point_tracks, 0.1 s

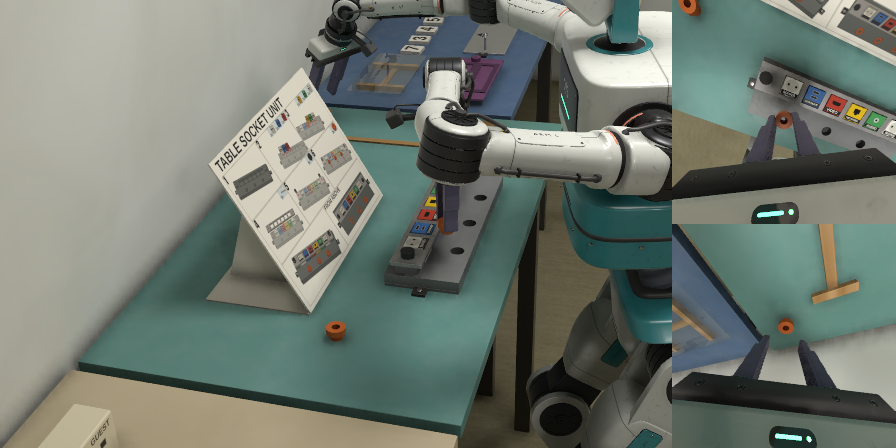R -34 -303 2359, -23 63 74, -75 37 -55, 54. L 190 -8 1747, 6 87 49, -20 -47 86, 30. Base. Camera 965, -7 -87 -49
0: (332.3, 52.1, 2.271)
1: (332.5, 86.8, 2.380)
2: (308.2, 96.3, 2.339)
10: (445.4, 154.7, 1.688)
11: (442.0, 211.5, 1.768)
12: (450.6, 225.1, 1.725)
base: (0.000, 0.000, 0.000)

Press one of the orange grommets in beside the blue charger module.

0: (332.3, 52.1, 2.271)
1: (332.5, 86.8, 2.379)
2: (308.2, 96.3, 2.339)
10: (451.3, 160.7, 1.708)
11: (450.3, 220.4, 1.776)
12: (453.7, 225.8, 1.759)
